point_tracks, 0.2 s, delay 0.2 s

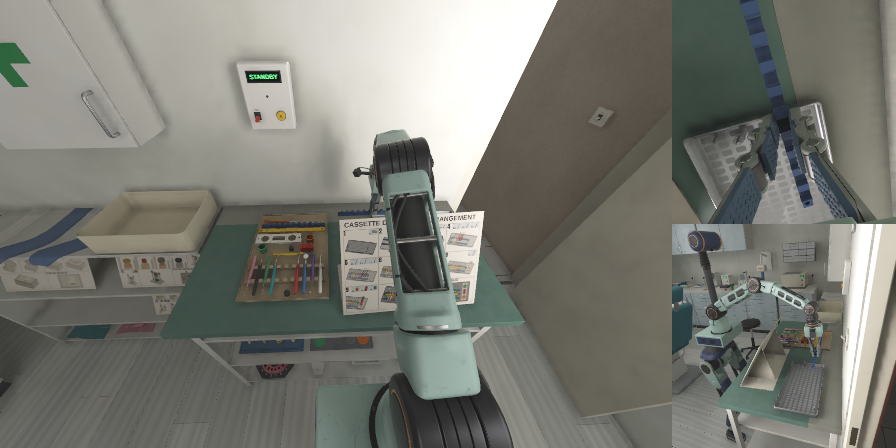R 154 -64 921, 0 66 75, -5 -75 66, 14. Base. Camera 683, 0 -72 -69
0: (376.7, 184.6, 0.830)
1: (373.2, 210.5, 0.910)
2: (371.8, 204.6, 0.932)
base: (0.000, 0.000, 0.000)

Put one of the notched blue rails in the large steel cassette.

0: (405.7, 185.9, 0.832)
1: (400.1, 212.5, 0.906)
2: (398.4, 208.0, 0.926)
